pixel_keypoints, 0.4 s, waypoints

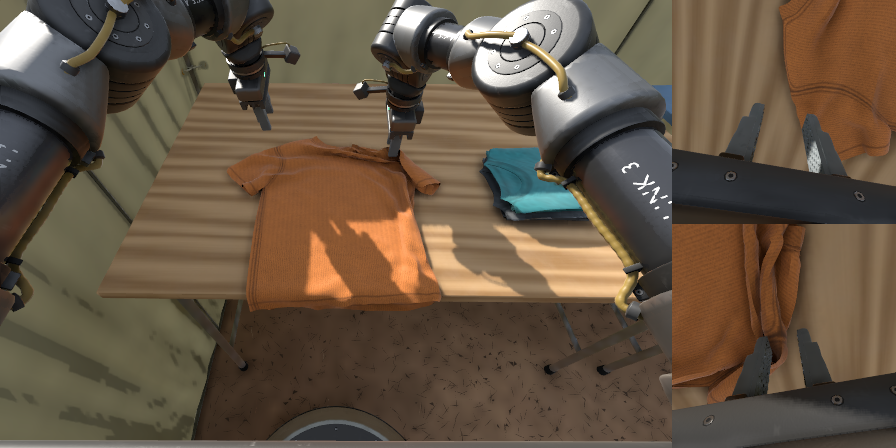R 132 -182 735, 0 51 86, 1 -86 51, 28. L -155 -241 710, 7 44 89, 0 90 -44, 40. Base. Head 0 52. Camera 1292, 0 -61 -79

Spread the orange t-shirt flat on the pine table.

R564326517555400515553378514 B500500500 E500499
